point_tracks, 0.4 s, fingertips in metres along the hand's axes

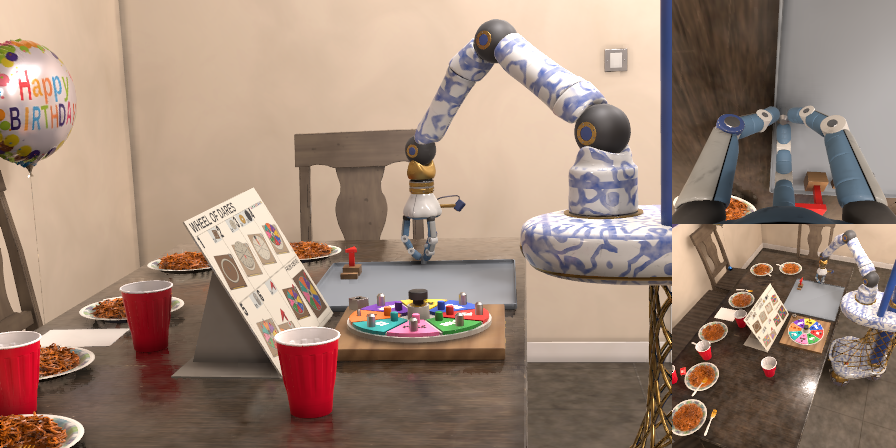R 211 72 2607, 4 99 16, -55 15 -82, 11, tips 0 -14 147, 11 7 147, -11 6 146. Base. Camera 1292, -5 -99 -16
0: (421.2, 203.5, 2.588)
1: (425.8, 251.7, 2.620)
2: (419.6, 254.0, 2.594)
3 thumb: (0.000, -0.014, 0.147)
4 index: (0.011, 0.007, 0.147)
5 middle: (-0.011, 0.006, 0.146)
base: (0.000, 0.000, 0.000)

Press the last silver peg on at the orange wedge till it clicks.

0: (420.9, 198.6, 2.586)
1: (424.4, 247.3, 2.613)
2: (420.4, 248.7, 2.596)
3 thumb: (0.000, -0.009, 0.145)
4 index: (0.006, 0.003, 0.144)
5 middle: (-0.006, 0.003, 0.144)
